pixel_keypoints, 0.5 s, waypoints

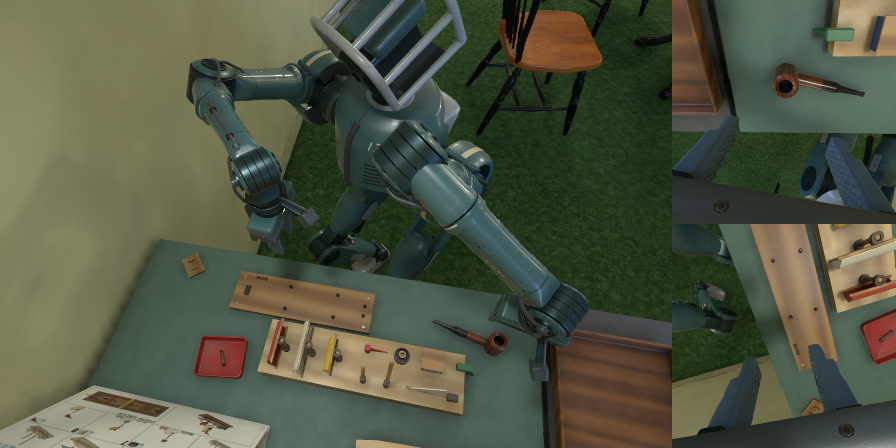R -107 27 815, 8 52 85, -28 83 -48, 45. L 343 192 775, 13 34 93, -90 -35 26, 80. Base. Camera 962, -5 -53 -85

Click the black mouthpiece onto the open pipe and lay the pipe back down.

done
